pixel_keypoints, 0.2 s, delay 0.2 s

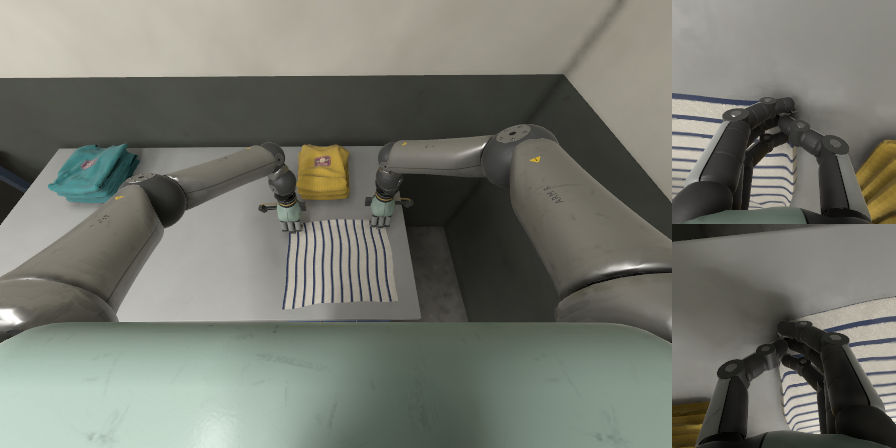R 153 -10 889, 0 54 84, 0 84 -54, 0, tips 0 -5 141, 23 2 142, 0 12 145, -23 3 143. L -151 7 879, 0 54 84, -1 -84 54, 0, tips 0 2 140, 23 2 142, 0 -11 145, -23 0 142. Base. Head 0 60. Camera 1583, 0 -49 -87

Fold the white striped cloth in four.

R546465502540492502541499502t500514493i500498499m500487496r500496498 L452473502458499501457506501t500488494i500502500m500514496r500503499 B500500500 E500499
